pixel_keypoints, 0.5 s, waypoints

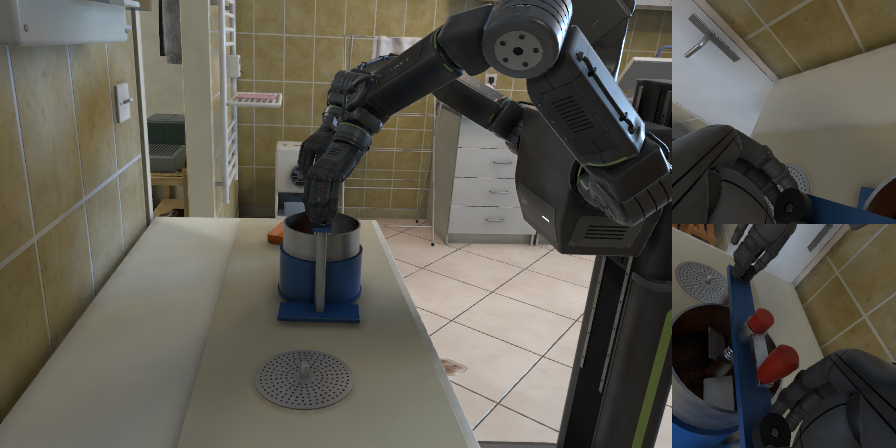R -25 -84 1088, -4 95 32, -62 23 -75, 21, tips 13 22 104, 18 57 106, 3 55 105, -11 50 102, -23 52 92. L -22 -18 901, -4 94 33, 62 -23 75, 21, tips 12 -23 104, 18 -57 105, 3 -56 105, -10 -51 102, -23 -53 92. Base. Camera 1275, 4 -95 -32

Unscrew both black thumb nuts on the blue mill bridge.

R489347502498437493475438510t500496500i500503500m500504500r500504500l500504500 L489375503500481493472483513t500504500i500496500m500497500r500496500l500496500 B500500500
